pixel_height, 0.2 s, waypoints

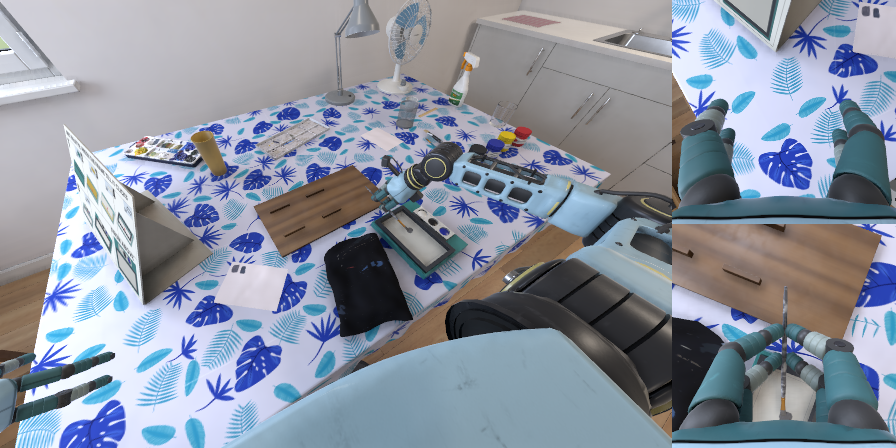R 132 485 467, -44 85 30, 56 0 83, 0, tips 19 -7 130, 19 9 130, -19 8 130, -19 -9 131. L -455 445 35, -1 86 50, 100 0 2, 112, tips 19 66 131, 19 -66 131, -19 -66 131, -19 66 131. Base. Head -26 52. Camera 567, 0 79 61, 100 0 0

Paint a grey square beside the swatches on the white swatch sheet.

R380199082t500512494i500482491m500482491r501517491 L061370122 B500500500
